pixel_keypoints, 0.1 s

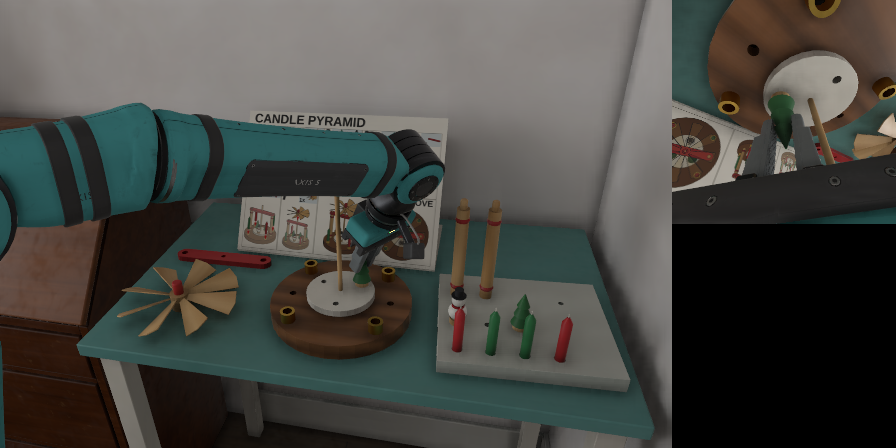R 45 65 916, -25 65 72, -74 34 -57, 18. Camera 1394, -4 -88 -48

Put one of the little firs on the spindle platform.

R547488503529553497521560508
